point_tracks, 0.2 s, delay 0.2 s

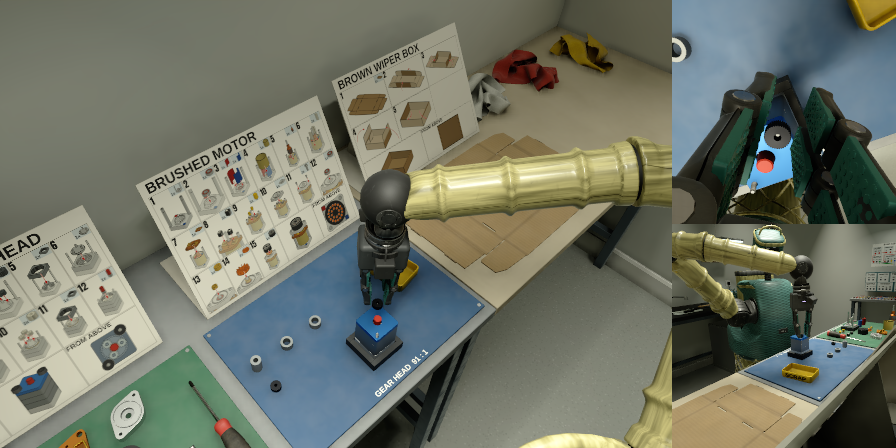R 75 116 937, -2 66 75, 100 0 3, 23. Camera 890, 1 -67 -74
0: (381.8, 245.2, 0.848)
1: (364.2, 287.1, 0.937)
2: (388.1, 286.9, 0.938)

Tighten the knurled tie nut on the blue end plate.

0: (373.8, 248.6, 0.846)
1: (361.6, 298.2, 0.923)
2: (376.2, 283.1, 0.946)
